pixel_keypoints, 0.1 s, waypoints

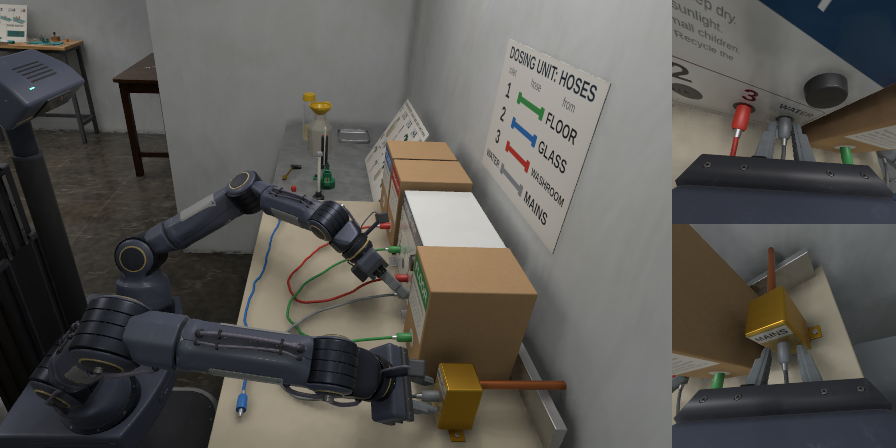R 153 288 770, 71 40 58, 0 82 -57, 36. L 144 148 1009, 71 69 9, 4 9 -100, 22. Base. Camera 1537, 4 -86 -50

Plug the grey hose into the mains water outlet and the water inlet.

R543730500587726502592781497 L524542499565602493560593508 B501500500
